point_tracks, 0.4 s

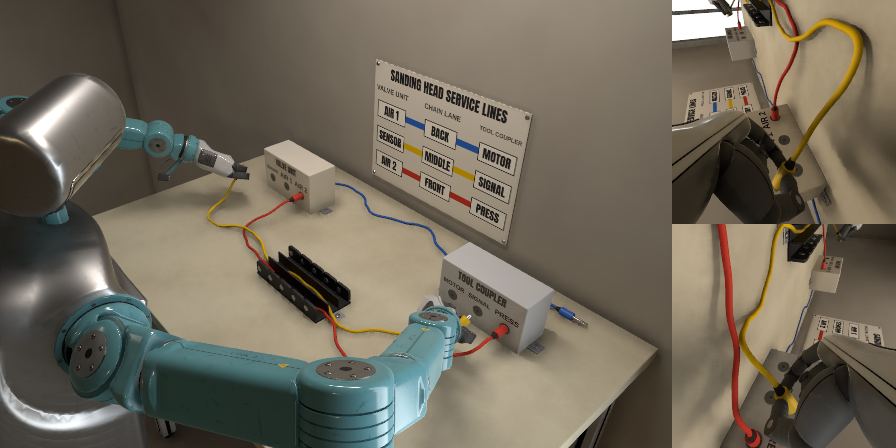R 221 176 1005, 73 29 62, -43 -51 75, 3, tips 17 33 106, 19 58 108, 6 45 63. L -236 -127 1459, 47 12 87, -82 -31 49, 4, tips 18 -33 107, 18 -59 108, 6 -45 63. Base. Camera 774, 0 -83 -56
0: (417.7, 311.3, 0.931)
1: (466.5, 329.3, 0.996)
2: (458.5, 320.6, 1.013)
3: (0.017, 0.033, 0.106)
4: (0.019, 0.058, 0.108)
5: (0.006, 0.045, 0.063)
10: (209.4, 162.3, 1.354)
11: (237.5, 171.0, 1.464)
12: (244.6, 173.5, 1.453)
13: (0.018, -0.033, 0.107)
14: (0.018, -0.059, 0.108)
15: (0.006, -0.045, 0.063)
base: (0.000, 0.000, 0.000)

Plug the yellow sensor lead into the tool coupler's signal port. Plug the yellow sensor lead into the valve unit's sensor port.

0: (425.1, 306.8, 0.940)
1: (466.8, 313.6, 1.021)
2: (458.3, 307.6, 1.034)
3: (0.018, 0.040, 0.104)
4: (0.020, 0.049, 0.102)
5: (0.006, 0.044, 0.063)
10: (216.9, 160.8, 1.359)
11: (252.1, 169.9, 1.458)
12: (256.7, 172.8, 1.445)
13: (0.018, -0.036, 0.105)
14: (0.020, -0.053, 0.104)
15: (0.006, -0.044, 0.064)
